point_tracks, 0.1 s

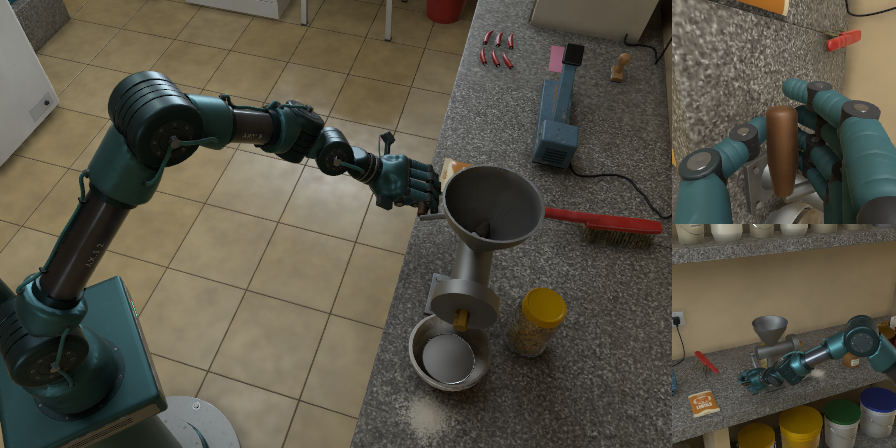R 195 -55 1157, 82 33 46, 56 -34 -75, 14, tips 0 -20 144, 35 7 147, 12 15 146, -12 9 147, -35 7 147. Camera 1867, 0 -60 -80
0: (383.0, 175.4, 1.102)
1: (422.1, 199.8, 1.170)
2: (433.3, 193.7, 1.144)
3: (0.000, -0.020, 0.144)
4: (0.035, 0.007, 0.147)
5: (0.012, 0.015, 0.146)
6: (-0.012, 0.009, 0.147)
7: (-0.035, 0.007, 0.147)

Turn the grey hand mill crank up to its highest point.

0: (382.8, 175.3, 1.102)
1: (424.1, 198.5, 1.165)
2: (430.7, 194.9, 1.150)
3: (0.000, -0.015, 0.143)
4: (0.035, 0.008, 0.146)
5: (0.012, 0.013, 0.146)
6: (-0.012, 0.006, 0.146)
7: (-0.035, 0.007, 0.146)
